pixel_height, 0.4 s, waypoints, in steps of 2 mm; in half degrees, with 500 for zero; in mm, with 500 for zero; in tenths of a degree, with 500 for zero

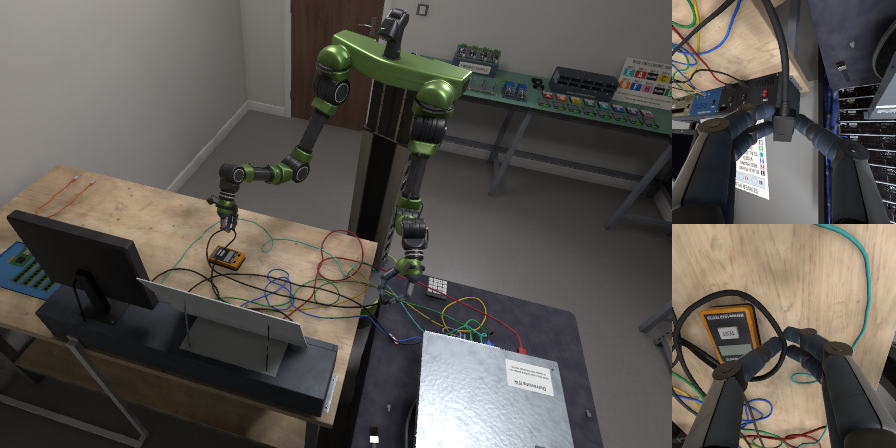R -334 1152 1098, 0 100 0, 30 0 95, 1, tips 0 -10 147, 12 8 148, -12 9 148. L 255 1035 720, -54 66 -52, 70 1 -72, 19, tips 0 18 145, 12 -18 146, -12 -18 146. Base. Camera 2107, 6 70 71, 100 -8 0

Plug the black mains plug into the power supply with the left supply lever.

R226220501500505500499t500515493i500489496m500489496 L387296536500500500485t500470485i500529485m500526489 B500500500
